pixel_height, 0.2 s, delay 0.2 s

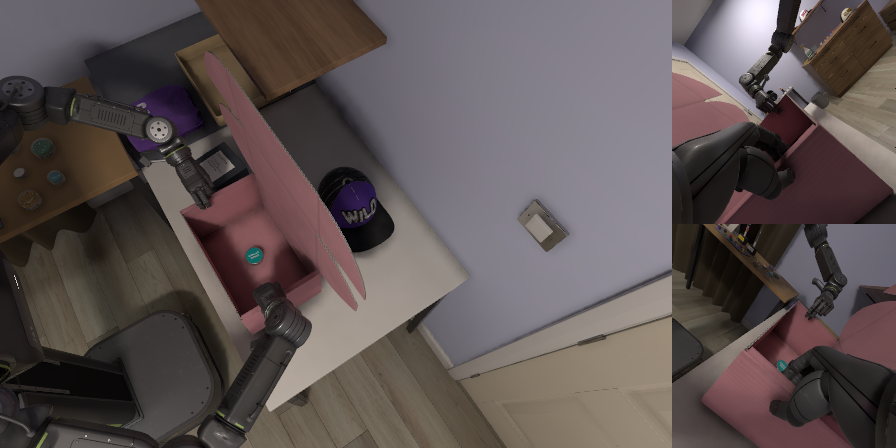R -161 1022 246, -4 100 5, -55 -7 84, 9, tips 12 27 104, 19 49 105, 5 49 106, -8 36 47, -19 35 43. L -343 1012 520, 25 94 -23, -51 33 79, 6, tips 13 -35 102, 23 -54 106, 7 -54 106, -8 -35 48, -18 -34 44. Base. Camera 1169, 0 91 41, 100 0 0

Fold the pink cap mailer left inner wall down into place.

R266304146500500500491t501507498i500499500m500494497r500500500l500500500 L203199156467500478494t504478490i494521491m497521488r500499499l500500500 B500500500
